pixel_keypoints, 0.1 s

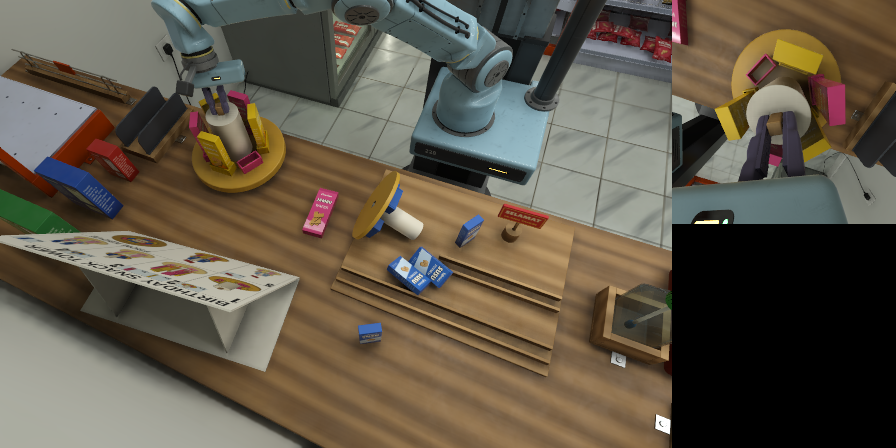R -257 -249 828, 11 72 69, -99 15 0, 14. Base. Camera 1604, -7 -48 -87

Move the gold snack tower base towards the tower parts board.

R359242491385327492376329490 B500500500
